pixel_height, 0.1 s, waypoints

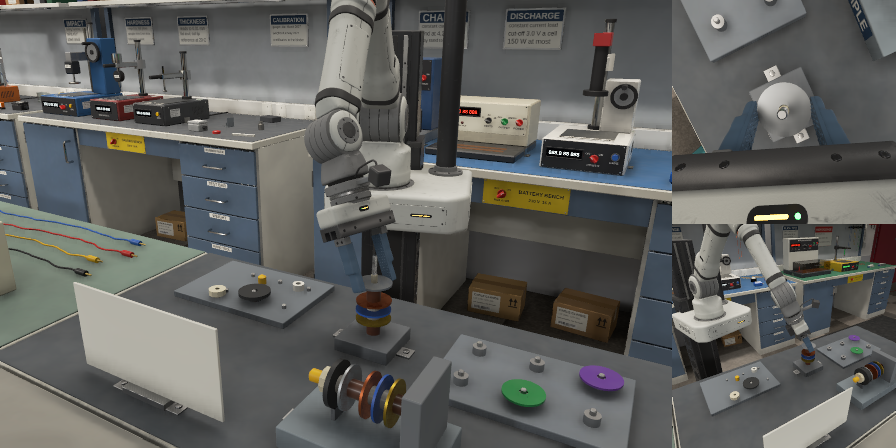R 56 353 775, 27 91 -32, -77 0 -63, 53. Base. Camera 466, 0 32 95, 100 0 0

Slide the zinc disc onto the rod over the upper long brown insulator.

R372279110500499500494 B499500500
